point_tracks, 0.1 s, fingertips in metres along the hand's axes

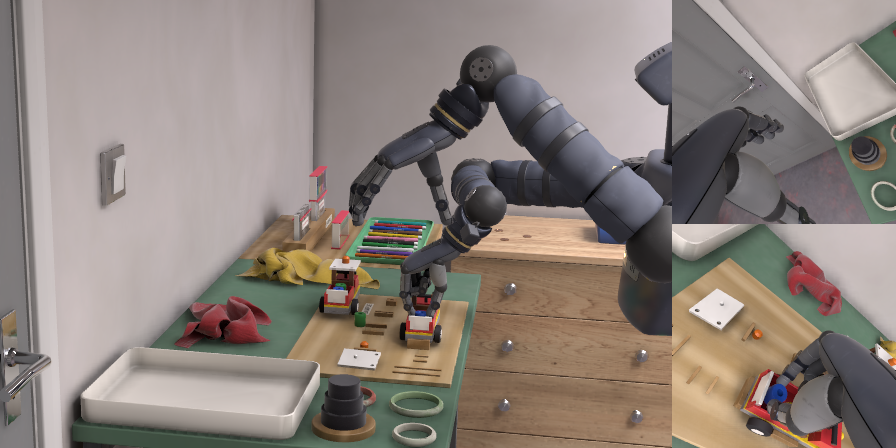R 152 155 2001, -2 97 24, -98 -6 18, 7, tips 15 31 124, 15 62 126, 7 44 66, -10 41 59, -21 41 53. L 90 -12 1513, -2 97 24, 100 3 -5, 96, tips 15 12 123, 21 -106 124, 4 -106 125, -13 -107 122, -28 -104 102. Camera 1550, 2 -97 -24
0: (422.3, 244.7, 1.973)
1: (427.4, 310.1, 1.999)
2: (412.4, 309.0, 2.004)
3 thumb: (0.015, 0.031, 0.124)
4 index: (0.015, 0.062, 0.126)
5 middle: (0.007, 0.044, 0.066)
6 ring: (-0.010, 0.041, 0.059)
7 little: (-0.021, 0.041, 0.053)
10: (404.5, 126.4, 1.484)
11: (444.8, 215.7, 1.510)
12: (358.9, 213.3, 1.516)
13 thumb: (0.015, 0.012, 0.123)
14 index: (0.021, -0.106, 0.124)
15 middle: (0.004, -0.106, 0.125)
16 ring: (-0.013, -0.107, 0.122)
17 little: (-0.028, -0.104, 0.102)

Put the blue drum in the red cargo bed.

0: (422.4, 244.7, 1.973)
1: (425.5, 309.9, 2.000)
2: (414.4, 309.1, 2.003)
3 thumb: (0.016, 0.033, 0.124)
4 index: (0.016, 0.059, 0.125)
6 ring: (-0.010, 0.041, 0.058)
